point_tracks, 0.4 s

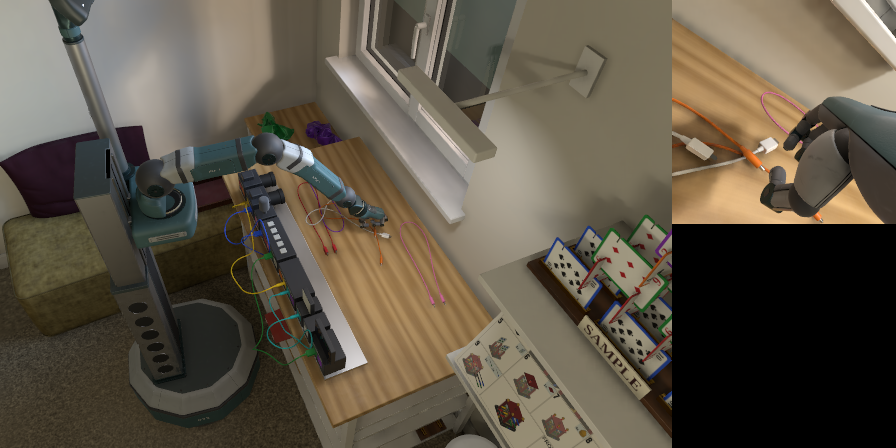R 137 11 1997, -1 62 78, 99 -12 11, 13, tips 17 27 107, 17 66 107, 6 43 74. Base. Camera 2351, 4 -66 -75
0: (373.5, 205.4, 1.903)
1: (367.0, 226.5, 1.995)
2: (375.6, 225.4, 1.998)
3: (0.017, 0.027, 0.107)
4: (0.017, 0.066, 0.107)
5: (0.006, 0.043, 0.074)
base: (0.000, 0.000, 0.000)

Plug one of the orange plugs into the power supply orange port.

0: (377.5, 212.3, 1.912)
1: (371.0, 232.7, 2.006)
2: (379.6, 231.8, 2.008)
3: (0.017, 0.026, 0.107)
